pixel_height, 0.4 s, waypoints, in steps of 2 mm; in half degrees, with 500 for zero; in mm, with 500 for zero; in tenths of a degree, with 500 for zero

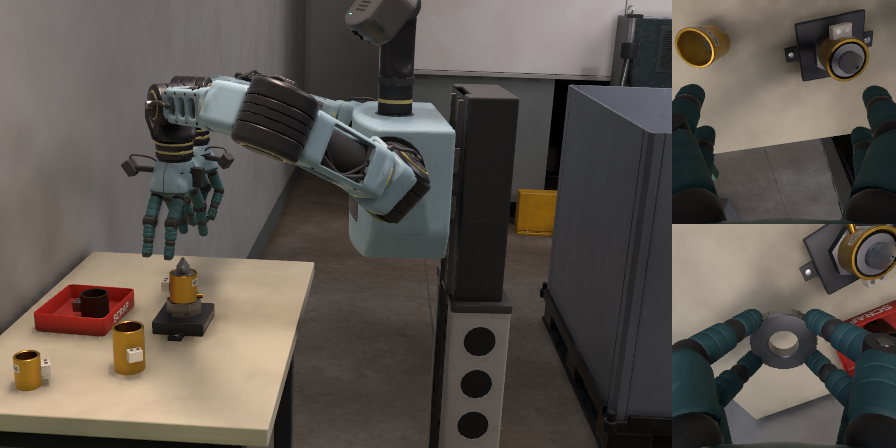R -249 423 1486, 0 100 1, -55 1 -83, 29, tips 19 -23 131, 19 23 130, -19 25 130, -19 -25 130. L -250 413 1303, -1 100 1, 26 0 97, 112, tips 19 66 131, 19 -66 131, -19 -67 131, -19 66 131. Base. Camera 1450, 1 28 96, 100 -3 0

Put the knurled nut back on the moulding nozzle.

R183238505499481501485t499527490i504457472m504456473r504543474 L165255523499500499500t500500500i500499500r500500500 B500500500
